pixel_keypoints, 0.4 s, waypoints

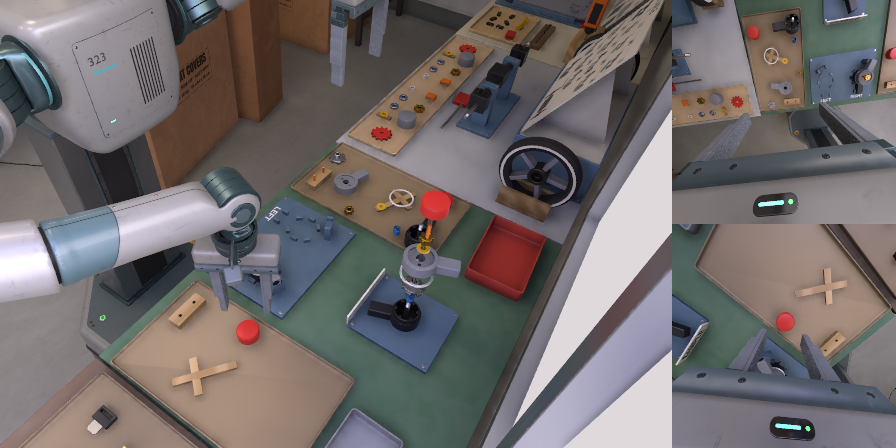R -159 140 881, -4 67 74, -100 -4 -2, 63. L 41 -315 976, -4 67 74, -55 60 -58, 128. Base. Camera 1642, 4 -67 -74

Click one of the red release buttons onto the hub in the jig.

R403586523431651514387636527 L525168500 B500500500
